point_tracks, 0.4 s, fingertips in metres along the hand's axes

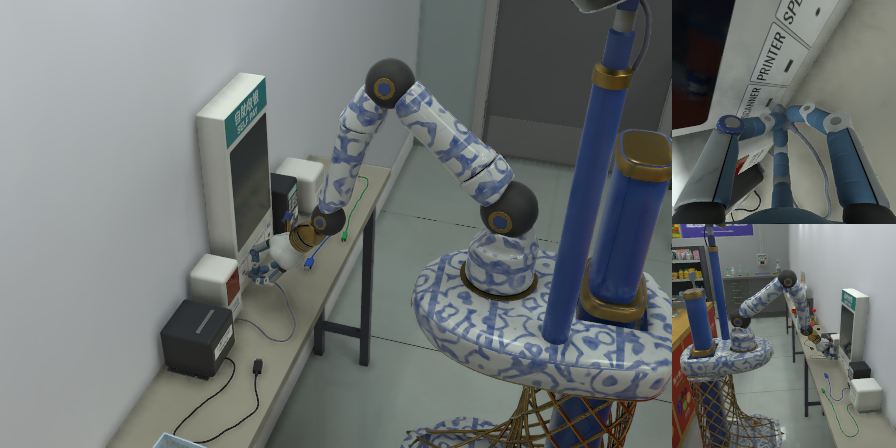R -178 113 1822, -65 50 58, 70 69 18, 9, tips 0 -8 142, 14 3 144, -15 3 145. Base. Camera 1977, 0 -82 -57
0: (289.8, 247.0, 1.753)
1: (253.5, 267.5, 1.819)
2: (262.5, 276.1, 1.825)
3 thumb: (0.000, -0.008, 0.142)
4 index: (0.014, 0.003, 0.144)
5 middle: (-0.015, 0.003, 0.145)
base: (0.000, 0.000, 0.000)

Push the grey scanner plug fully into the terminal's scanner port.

0: (285.8, 245.9, 1.755)
1: (251.0, 268.1, 1.822)
2: (257.2, 273.9, 1.825)
3 thumb: (0.000, -0.007, 0.141)
4 index: (0.002, 0.001, 0.139)
5 middle: (-0.002, 0.001, 0.139)
